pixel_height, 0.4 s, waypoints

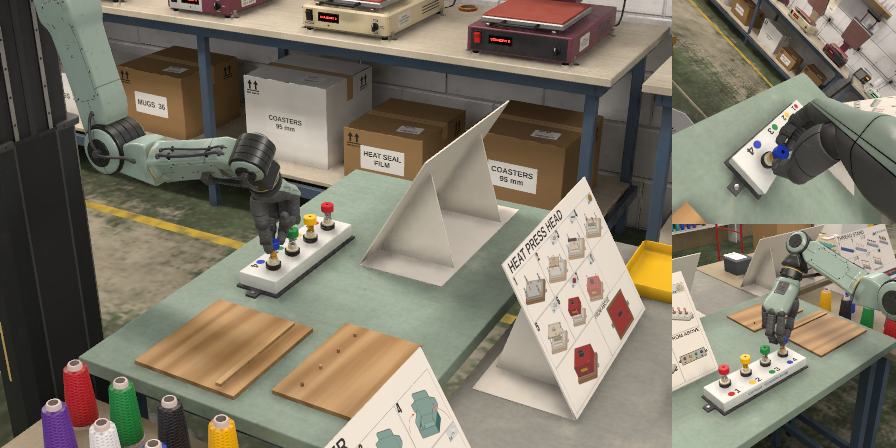R -144 887 1767, 0 100 0, 28 0 96, 24, tips 19 36 148, 30 79 150, 8 79 150, -13 48 80. Base. Camera 988, -1 43 90, 100 2 0

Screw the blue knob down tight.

R271239101500537500482t501511497i499494499m499494498r500500496 B500500500
